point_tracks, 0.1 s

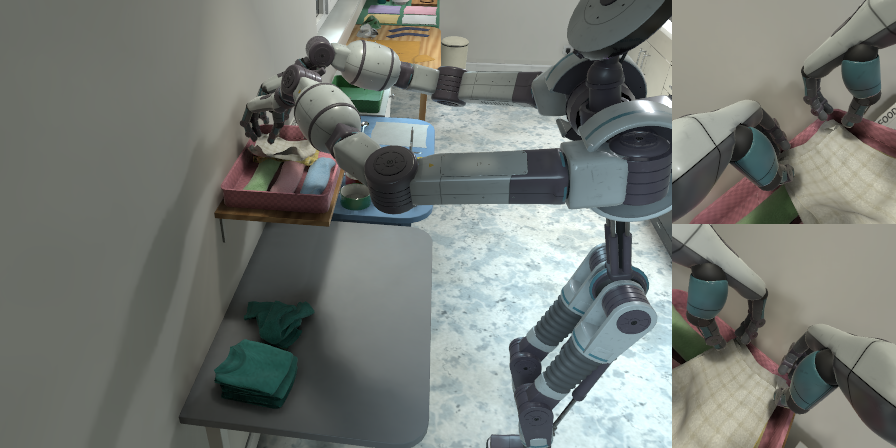R -197 -332 1807, -17 87 46, -98 -9 -20, 26, tips 21 35 153, 30 81 155, 5 81 154. L -214 -263 1701, -12 73 67, 91 36 -23, 26, tips 21 -35 153, 30 -81 155, 6 -81 154. Base. Camera 1892, -1 -83 -56
0: (277.4, 80.4, 1.752)
1: (279.9, 118.8, 1.811)
2: (265.5, 117.1, 1.802)
3: (0.021, 0.035, 0.153)
4: (0.030, 0.081, 0.155)
5: (0.005, 0.081, 0.154)
10: (264.4, 99.2, 1.620)
11: (269.6, 137.1, 1.695)
12: (256.1, 132.2, 1.706)
13: (0.021, -0.035, 0.153)
14: (0.030, -0.081, 0.155)
15: (0.006, -0.081, 0.154)
base: (0.000, 0.000, 0.000)

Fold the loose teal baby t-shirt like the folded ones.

0: (280.0, 72.9, 1.737)
1: (282.4, 111.9, 1.796)
2: (267.8, 110.0, 1.787)
5: (0.006, 0.081, 0.154)
10: (266.8, 92.6, 1.608)
11: (272.1, 131.2, 1.683)
12: (258.3, 126.2, 1.694)
14: (0.030, -0.080, 0.155)
15: (0.006, -0.080, 0.154)
